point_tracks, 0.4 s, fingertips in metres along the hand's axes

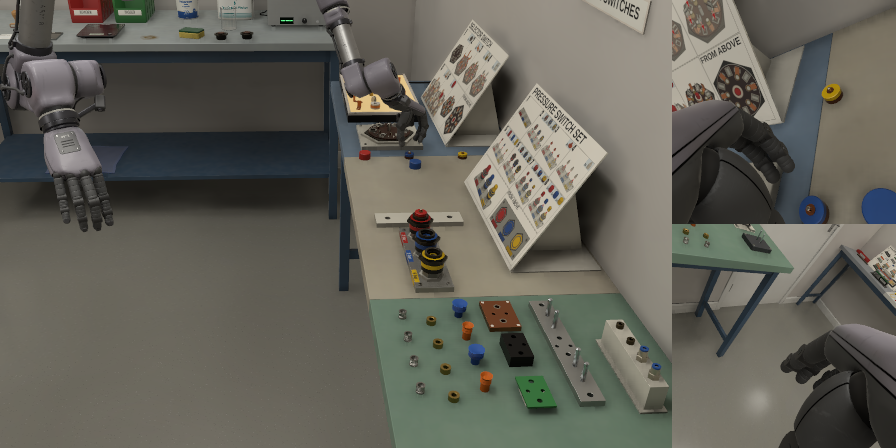R -421 -29 1208, -1 87 49, 55 41 -73, 96, tips 15 -12 123, 26 105 124, 5 106 125, -16 106 122, -40 102 103. L 204 -231 1915, -1 87 49, -77 30 -56, 45, tips 15 -17 124, 23 -76 125, 5 -77 125, -11 -40 66, -27 -37 59. Base. Camera 781, 1 -87 -49
0: (79.7, 141.3, 1.150)
1: (81.5, 193.1, 1.250)
2: (101.5, 219.7, 1.166)
3 thumb: (0.015, -0.012, 0.123)
4 index: (0.026, 0.105, 0.124)
5 middle: (0.005, 0.106, 0.125)
6 ring: (-0.016, 0.106, 0.122)
7 little: (-0.040, 0.102, 0.103)
10: (412.5, 96.4, 1.857)
11: (401.0, 141.4, 1.897)
12: (417.9, 135.9, 1.933)
13 thumb: (0.015, -0.017, 0.124)
14 index: (0.023, -0.076, 0.125)
15 middle: (0.005, -0.077, 0.125)
16 ring: (-0.011, -0.040, 0.066)
17 little: (-0.027, -0.037, 0.059)
base: (0.000, 0.000, 0.000)

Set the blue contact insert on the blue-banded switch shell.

0: (79.8, 141.2, 1.150)
1: (81.4, 193.2, 1.250)
2: (101.5, 219.7, 1.166)
10: (411.7, 104.2, 1.866)
11: (401.7, 148.3, 1.910)
12: (415.7, 143.7, 1.940)
13 thumb: (0.015, -0.022, 0.124)
14 index: (0.023, -0.071, 0.125)
15 middle: (0.005, -0.070, 0.125)
